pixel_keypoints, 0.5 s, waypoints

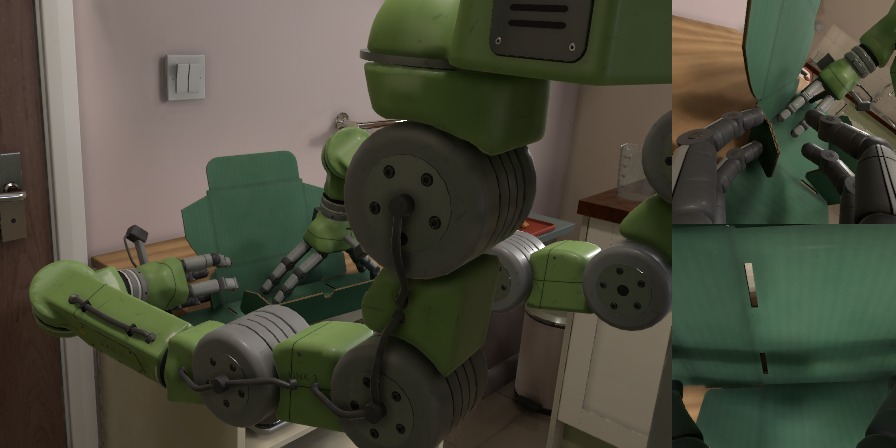R -25 113 1192, -18 88 44, -79 13 -60, 126, tips 18 -102 127, 18 102 128, -18 102 129, -18 -102 129. L -182 84 1053, 58 -3 81, 76 -34 -56, 37, tips 19 26 146, 18 -26 146, -18 -29 147, -18 26 147. Base. Camera 1327, 5 -96 -29

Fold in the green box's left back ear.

R497521504517598504449625504t500501501i500501499m500500499r500500500 L301601463381584464354590467t500500500i500500500m500505498r500500500 B500500500
